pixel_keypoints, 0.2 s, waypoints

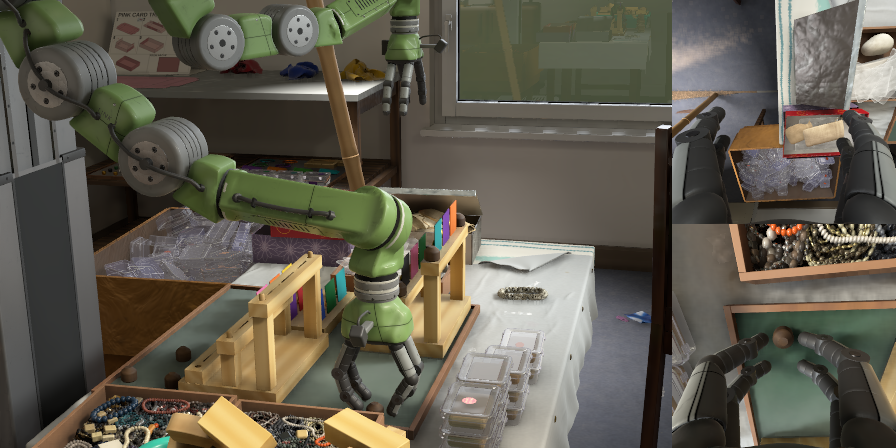R 58 238 1344, 3 96 27, -95 -6 31, 32, tips 18 -24 146, 18 24 146, -18 23 146, -18 -24 147. L 147 -256 2099, 3 96 27, -35 26 -90, 126, tips 18 74 147, 18 -74 147, -18 -74 147, -18 74 147. Base. Camera 621, -3 -96 -27

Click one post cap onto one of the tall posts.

R540637500561763500522756501t500500500i500500500m500501500r500500500 L567235500558328500577312500 B500500500
